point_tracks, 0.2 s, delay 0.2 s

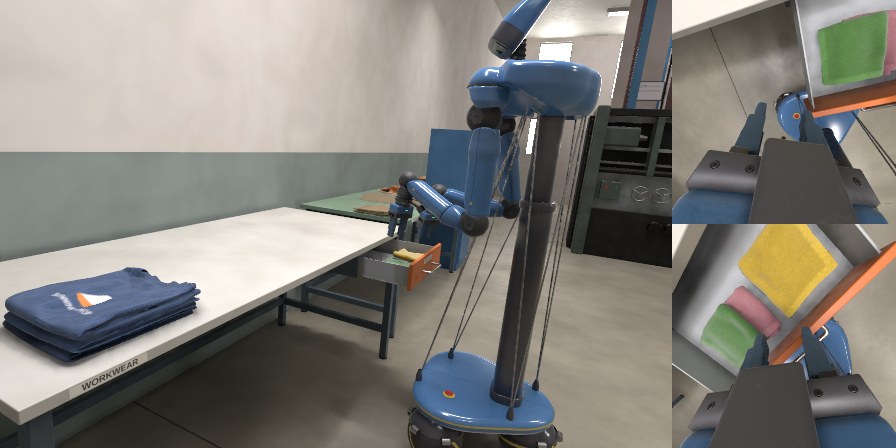R 420 56 1978, -21 90 40, 91 2 42, 46. L 246 38 1713, -19 94 27, 79 -2 61, 46. Base. Camera 1266, 7 -98 -20
0: (430.6, 212.0, 1.931)
1: (417.5, 234.7, 1.964)
2: (428.8, 234.9, 1.992)
10: (401.3, 204.4, 1.681)
11: (400.2, 232.0, 1.733)
12: (388.9, 232.5, 1.693)
base: (0.000, 0.000, 0.000)

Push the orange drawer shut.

0: (443.3, 214.4, 1.903)
1: (426.3, 235.0, 1.944)
2: (438.8, 238.3, 1.958)
10: (401.3, 204.4, 1.681)
11: (400.2, 232.0, 1.734)
12: (388.9, 232.4, 1.693)
